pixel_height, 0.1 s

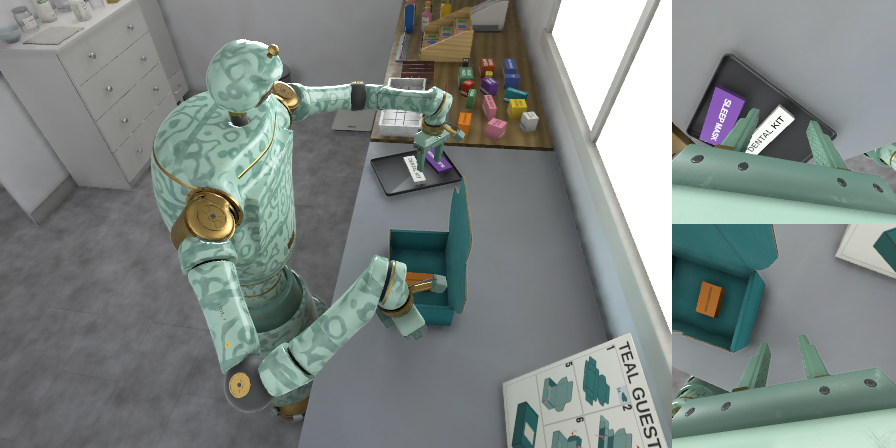R 103 776 451, 30 94 14, 39 1 -92, 39. L 238 828 1059, -1 100 0, -79 -1 -61, 66. Base. Camera 927, -5 72 70, 100 7 0

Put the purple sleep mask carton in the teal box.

R411324151 L432151093500516499500 B500500500
